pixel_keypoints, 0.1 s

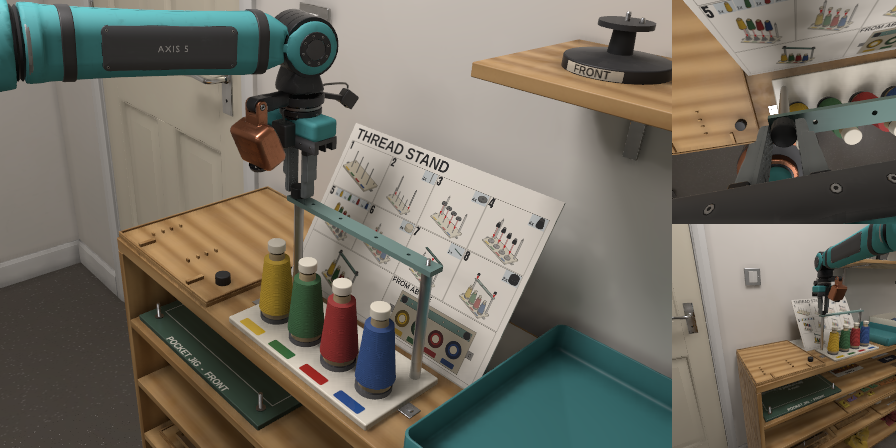R -58 -60 1054, -4 89 45, 71 34 -61, 26. Camera 648, 4 -89 -46

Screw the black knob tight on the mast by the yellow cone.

R464333500455438498471448503
